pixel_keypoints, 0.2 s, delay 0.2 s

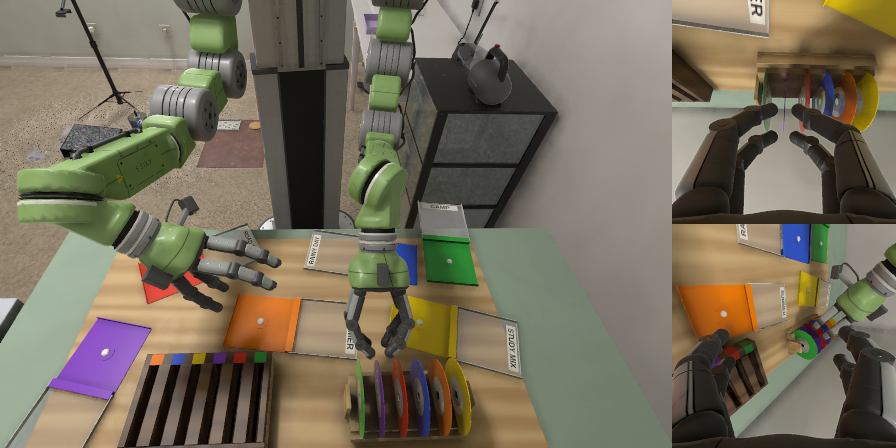R -146 95 540, 68 50 54, 73 -37 -58, 123, tips 18 -69 147, 18 69 147, -18 69 147, -18 -69 147. L 66 190 549, 1 100 5, 100 -1 5, 14, tips 18 15 147, 18 -15 147, -18 -15 147, -18 15 147. Base. Camera 662, 4 -67 -75

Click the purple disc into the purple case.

R335535501t500500500i500499500m500499500r500501500 L542564500553676500529677500t500500499i500500500m500500500r500500500 B500500500
